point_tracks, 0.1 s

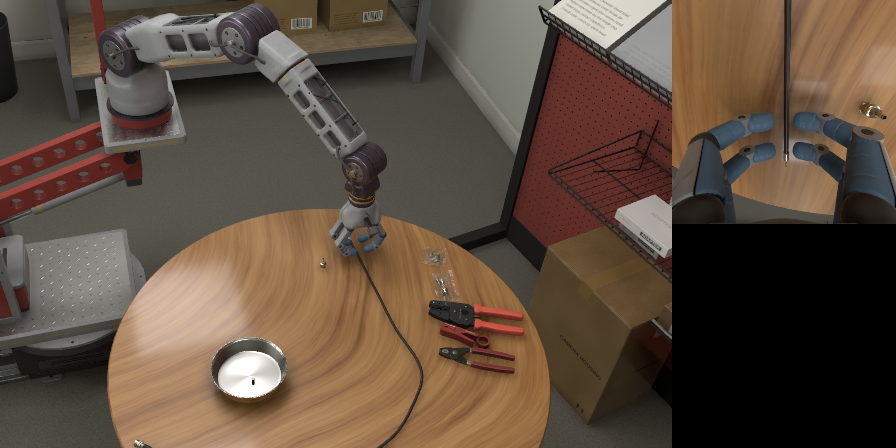R 50 58 1820, -5 75 66, -94 20 -29, 18, tips 18 -17 131, 18 17 131, -18 17 131, -18 -17 131. Camera 1256, 5 -75 -66
0: (359.5, 209.1, 1.741)
1: (363.5, 245.7, 1.826)
2: (348.7, 249.0, 1.815)
3: (0.018, -0.017, 0.131)
4: (0.018, 0.017, 0.131)
5: (-0.018, 0.017, 0.131)
6: (-0.018, -0.017, 0.131)

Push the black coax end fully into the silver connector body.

0: (358.7, 210.7, 1.744)
1: (362.1, 247.5, 1.828)
2: (348.7, 250.3, 1.819)
3: (0.018, -0.016, 0.129)
4: (0.018, 0.011, 0.128)
5: (-0.018, 0.011, 0.128)
6: (-0.018, -0.011, 0.128)
